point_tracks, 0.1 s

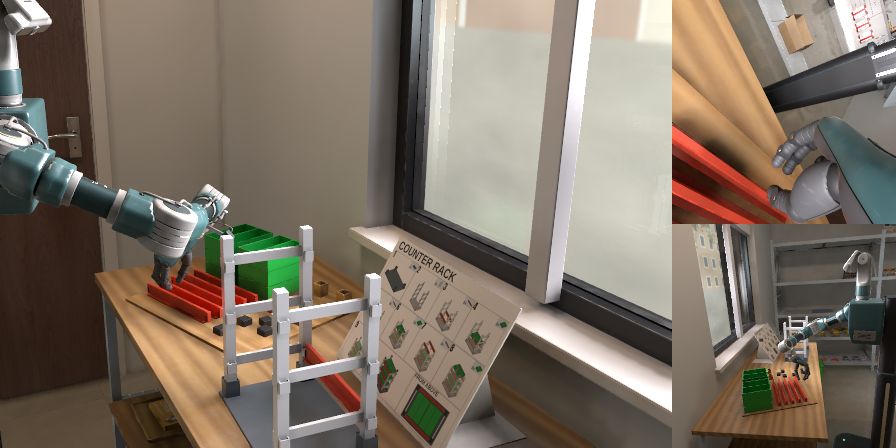R -402 142 1829, -18 78 60, -73 30 -61, 18, tips 15 30 124, 24 63 125, 7 63 125, -10 40 66, -22 39 60. Base. Camera 776, 2 -95 -30
0: (174.2, 243.1, 1.758)
1: (178.5, 277.8, 1.841)
2: (165.2, 283.1, 1.817)
3: (0.015, 0.030, 0.124)
4: (0.024, 0.063, 0.125)
5: (0.007, 0.063, 0.125)
6: (-0.010, 0.040, 0.066)
7: (-0.022, 0.039, 0.060)
base: (0.000, 0.000, 0.000)

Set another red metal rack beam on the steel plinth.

0: (178.5, 243.9, 1.773)
1: (182.3, 278.0, 1.856)
2: (169.7, 283.9, 1.832)
4: (0.024, 0.062, 0.125)
6: (-0.010, 0.040, 0.065)
